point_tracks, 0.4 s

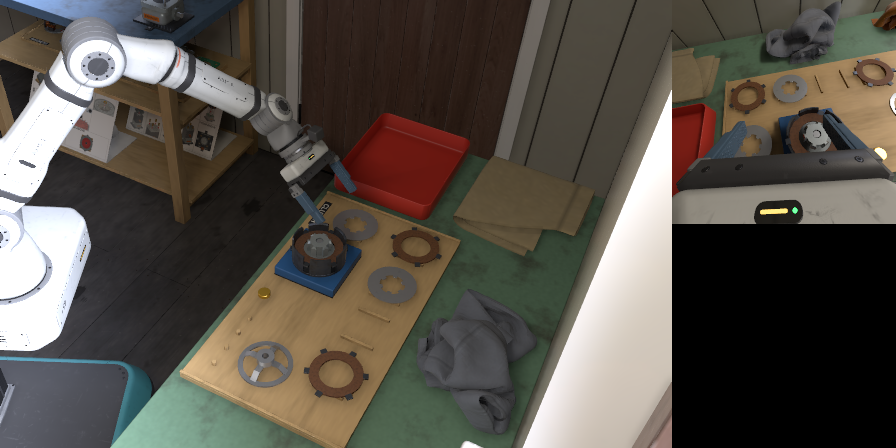R -2 -46 1567, 58 79 19, -55 56 -62, 110. Base. Camera 1188, 5 -73 -68
0: (299.8, 154.4, 1.544)
1: (350.6, 184.5, 1.607)
2: (316.1, 218.1, 1.526)
base: (0.000, 0.000, 0.000)

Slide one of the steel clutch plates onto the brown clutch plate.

0: (309.8, 160.7, 1.605)
1: (356.9, 179.8, 1.687)
2: (339.4, 217.2, 1.596)
